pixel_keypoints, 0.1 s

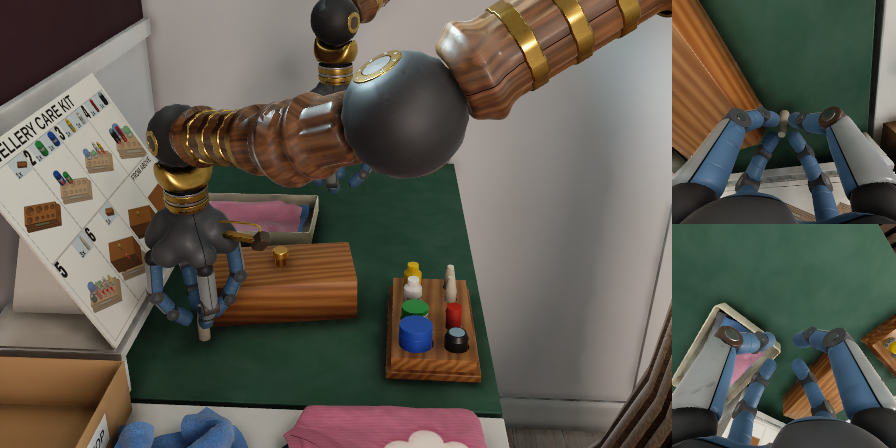R 1 -86 1355, 1 90 44, -14 44 -89, 43, tips 0 -31 179, 30 0 179, 0 31 179, -31 0 179. L -202 128 1103, 1 86 51, 42 46 -78, 25, tips 0 22 178, 22 0 179, 1 -23 179, -23 1 179. Base. Camera 652, -1 -90 -44

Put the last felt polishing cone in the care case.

R499335500502418502497439498i500500500m500501500r500500500 L358529503370644501361616504t500500500i500500500m500500500r500500500 B500500500
